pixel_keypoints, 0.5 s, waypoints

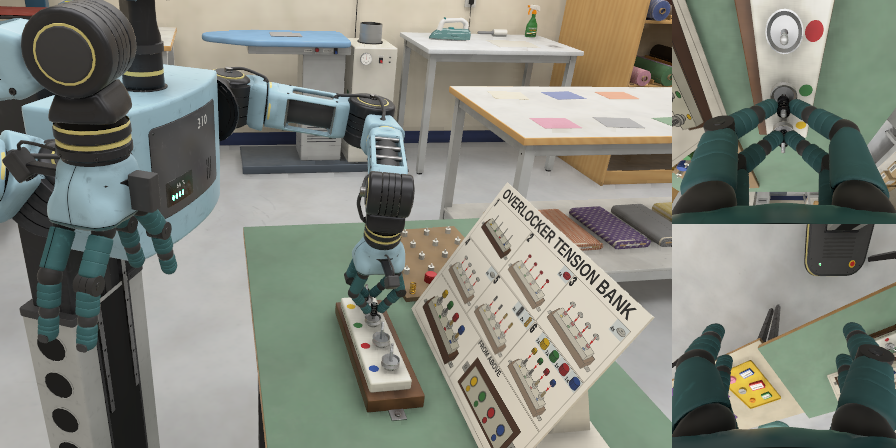R -205 62 565, -5 90 44, 28 -41 87, 112, tips 19 -66 131, 19 66 131, -19 66 131, -19 -66 131. L 62 129 1057, -8 79 61, -98 4 -18, 9, tips 18 12 131, 19 -13 131, -19 -8 130, -19 8 130. Base. Camera 660, 5 -90 -44

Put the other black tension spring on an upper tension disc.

R263417500232658500317550500 L543535502523615501545613503t500506500i500494500m500494500r500506500 B500500500
